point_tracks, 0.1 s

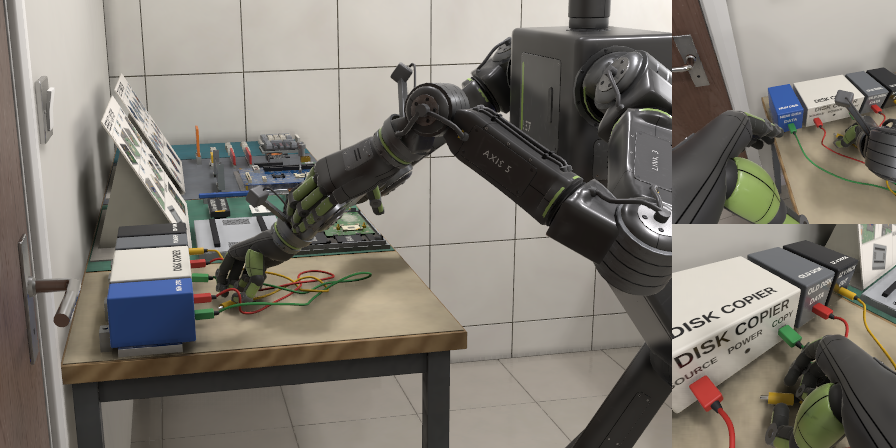R -172 126 1534, -38 92 -6, -59 -19 78, 10, tips 17 29 106, 18 65 107, 6 43 74, -10 40 66, -22 39 60. L 1 -19 1317, -10 65 75, 98 -7 18, 96, tips 15 12 123, 21 -106 124, 4 -106 125, -13 -107 122, -28 -104 102. Base. Camera 515, -2 -97 -25
0: (256.7, 232.5, 1.541)
1: (232.5, 303.8, 1.522)
2: (223.1, 299.0, 1.546)
3: (0.017, 0.029, 0.106)
4: (0.018, 0.065, 0.107)
5: (0.006, 0.043, 0.074)
6: (-0.010, 0.040, 0.066)
7: (-0.022, 0.039, 0.060)
10: (344.9, 147.7, 1.226)
11: (376.8, 206.8, 1.327)
12: (294.4, 212.3, 1.306)
13: (0.015, 0.012, 0.123)
14: (0.021, -0.106, 0.124)
15: (0.004, -0.106, 0.125)
16: (-0.013, -0.107, 0.122)
17: (-0.028, -0.104, 0.102)
base: (0.000, 0.000, 0.000)

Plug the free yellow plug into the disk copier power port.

0: (257.3, 236.6, 1.543)
1: (233.2, 307.9, 1.523)
2: (223.8, 303.1, 1.547)
4: (0.018, 0.065, 0.108)
5: (0.007, 0.043, 0.073)
6: (-0.009, 0.040, 0.066)
7: (-0.021, 0.039, 0.060)
10: (344.7, 147.7, 1.227)
11: (376.7, 206.8, 1.328)
12: (294.3, 212.4, 1.306)
